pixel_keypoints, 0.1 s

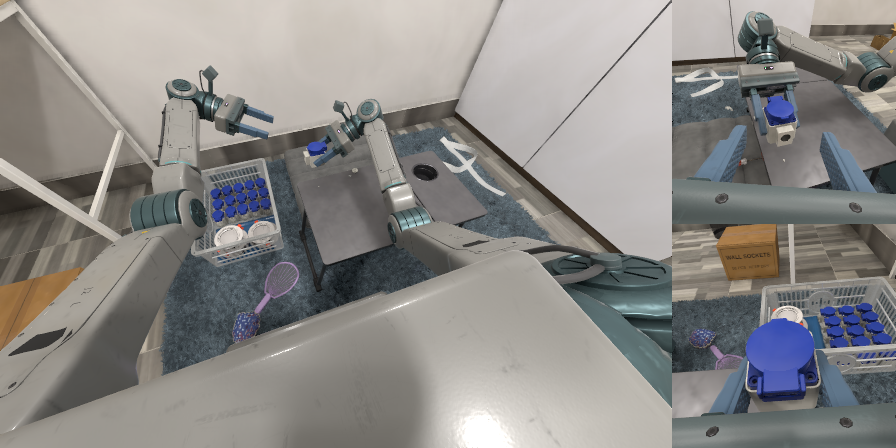R -67 -219 729, -82 52 26, -33 -78 53, 51. L -198 -279 640, 93 22 28, -3 83 -56, 68. Camera 889, 0 -56 -83

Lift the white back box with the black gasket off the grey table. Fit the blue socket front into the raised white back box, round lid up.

R529370519501412524495394516 L384330499
